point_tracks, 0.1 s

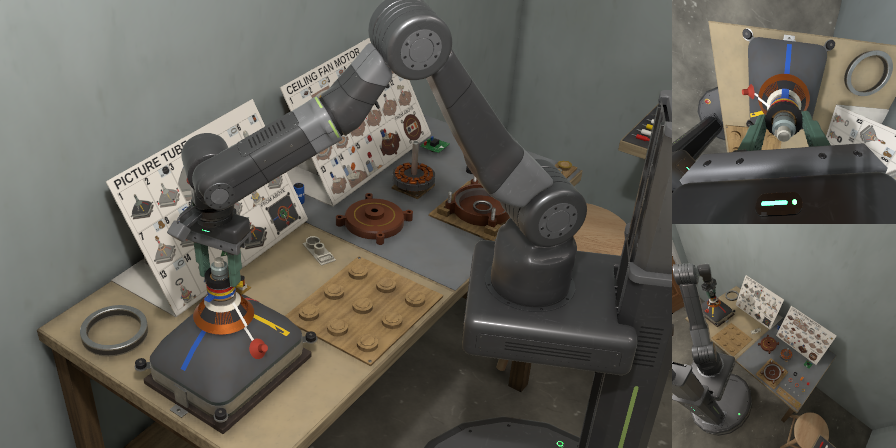R -199 85 1557, 1 81 59, -89 -26 37, 50. Base. Camera 1198, 0 -81 -58
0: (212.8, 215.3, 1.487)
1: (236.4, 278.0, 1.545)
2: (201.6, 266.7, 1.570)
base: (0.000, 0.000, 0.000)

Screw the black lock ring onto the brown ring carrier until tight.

0: (213.1, 215.4, 1.486)
1: (227.5, 281.7, 1.537)
2: (210.2, 263.5, 1.577)
